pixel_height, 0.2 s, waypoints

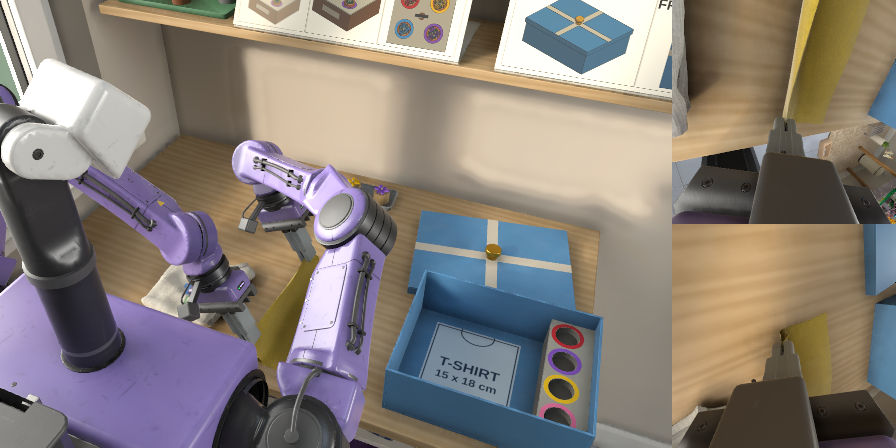R -50 796 868, 41 90 -18, 82 -44 -36, 2. L -139 798 662, 41 90 -17, 82 -44 -36, 2. Base. Camera 841, 1 64 77, 100 -1 0

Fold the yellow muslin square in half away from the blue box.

R298259021500500498501 L240339021499500498501 B500500500
